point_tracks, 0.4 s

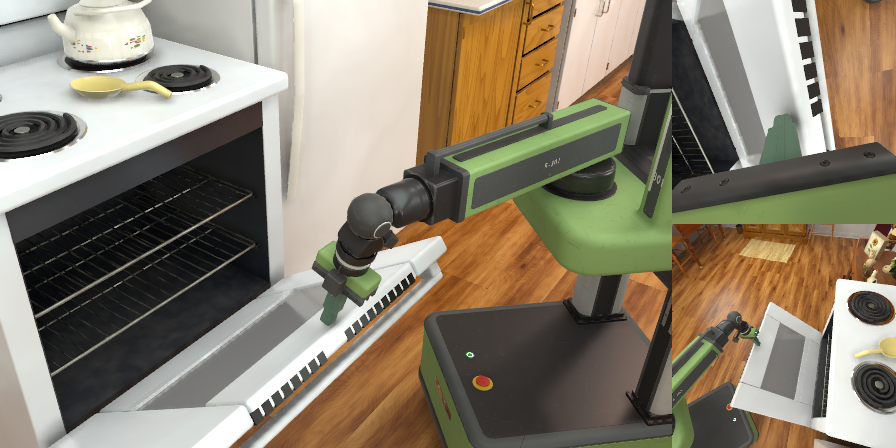R -13 168 1274, -26 71 66, 76 57 -32, 0. Camera 1451, 1 -85 -52
0: (345.8, 271.6, 1.195)
1: (324.0, 311.6, 1.277)
2: (332.2, 318.3, 1.270)

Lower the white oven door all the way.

0: (346.0, 274.5, 1.198)
1: (323.7, 313.9, 1.280)
2: (333.2, 321.6, 1.273)
